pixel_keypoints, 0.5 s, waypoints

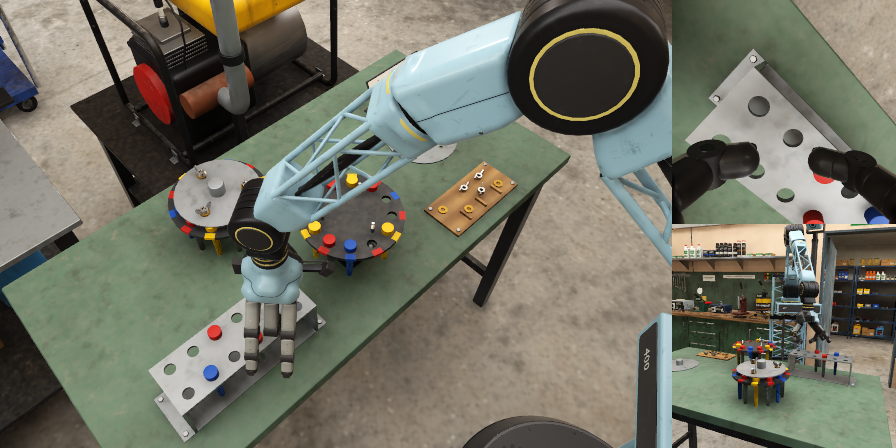R -103 153 975, 1 59 80, -8 80 -59, 37, tips 0 -31 158, 30 124 157, 0 29 160, -30 124 157. Base. Camera 1036, 0 -59 -80

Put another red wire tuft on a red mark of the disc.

R408611481420634485414682481t500500500i500501500m500500500r500500500 B500500500
